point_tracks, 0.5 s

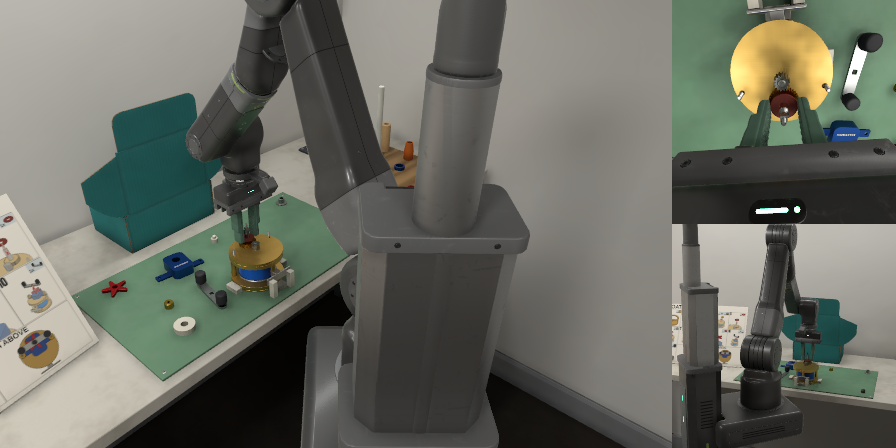R -184 18 1112, -2 85 53, -66 39 -65, 29. Base. Camera 703, 2 -85 -53
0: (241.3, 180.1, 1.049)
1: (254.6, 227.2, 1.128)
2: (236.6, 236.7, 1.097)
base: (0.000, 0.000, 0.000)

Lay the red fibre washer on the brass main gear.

0: (241.8, 183.3, 1.053)
1: (256.8, 229.1, 1.135)
2: (235.1, 240.5, 1.097)
